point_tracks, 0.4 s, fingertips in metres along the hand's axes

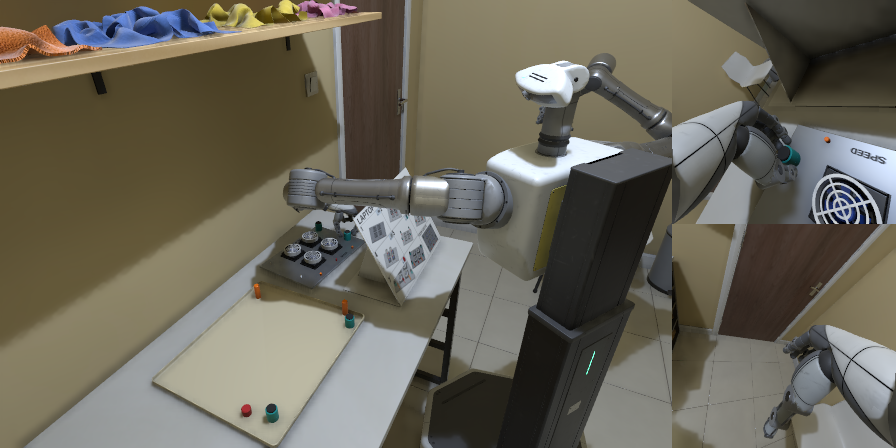R 803 -368 1504, 5 87 49, -46 -42 78, 104, tips 9 -10 133, 25 112 135, 7 113 135, -11 113 131. L 42 32 1523, 5 87 49, -95 20 -26, 32, tips 15 -26 134, 25 -75 135, 7 -75 135, -11 -43 71. Base. Camera 819, -5 -87 -49
0: (560.6, 89.4, 1.445)
1: (568.5, 126.9, 1.455)
2: (539.0, 119.3, 1.552)
3 thumb: (0.009, -0.010, 0.133)
4 index: (0.025, 0.112, 0.135)
5 middle: (0.007, 0.113, 0.135)
6 ring: (-0.011, 0.113, 0.131)
10: (345.1, 202.9, 1.464)
11: (339.6, 233.1, 1.516)
12: (352.7, 230.3, 1.530)
13 thumb: (0.015, -0.026, 0.134)
14 index: (0.025, -0.075, 0.135)
15 middle: (0.007, -0.075, 0.135)
16 ring: (-0.011, -0.043, 0.071)
base: (0.000, 0.000, 0.000)

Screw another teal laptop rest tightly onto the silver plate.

0: (560.5, 89.4, 1.445)
1: (568.5, 126.9, 1.455)
2: (539.0, 119.4, 1.552)
10: (345.1, 202.9, 1.464)
11: (342.8, 232.5, 1.520)
12: (349.6, 231.0, 1.527)
13 thumb: (0.016, -0.034, 0.134)
14 index: (0.025, -0.066, 0.135)
15 middle: (0.007, -0.066, 0.135)
